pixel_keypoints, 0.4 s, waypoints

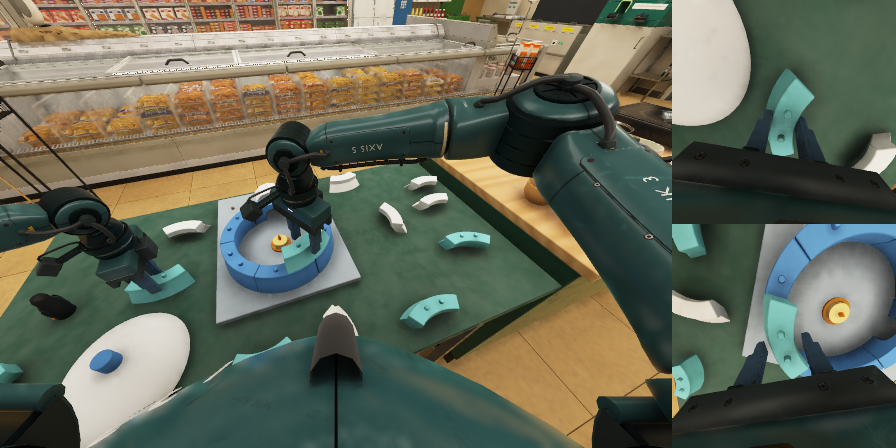R -65 35 476, -1 69 73, -77 -47 44, 48. L -400 124 495, 0 69 72, -42 -65 63, 32. Base. Head 0 46. Camera 480, 0 -70 -72

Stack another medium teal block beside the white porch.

R463453483 L277525480316572464316583504 B500500500
